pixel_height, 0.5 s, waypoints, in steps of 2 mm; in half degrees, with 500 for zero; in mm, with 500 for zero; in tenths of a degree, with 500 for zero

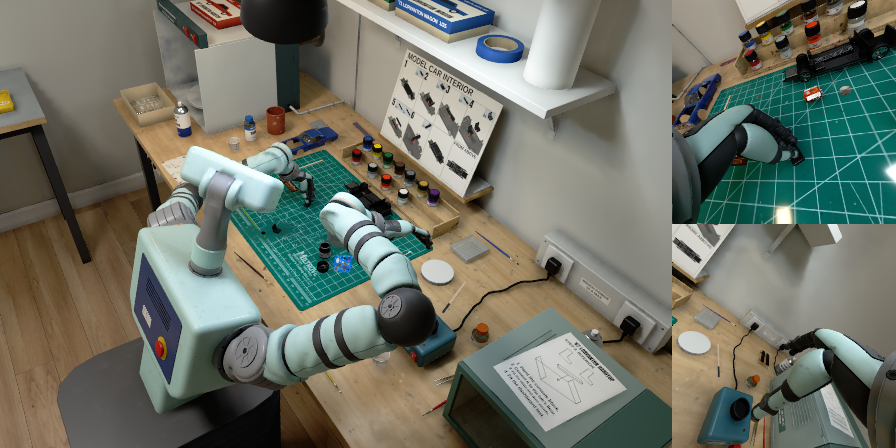R 177 826 863, 31 95 7, 92 -32 22, 81, tips 13 -10 103, 18 89 104, 3 90 105. L -53 1088 1362, 19 95 -26, -48 -14 -87, 1, tips 13 -33 105, 21 -47 106, 5 -47 106. Base. Camera 1889, 2 66 75, 100 -3 0

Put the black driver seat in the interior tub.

R404250532t500500500 L307191416500500500499t501487495i498505497m500505497 B500500500
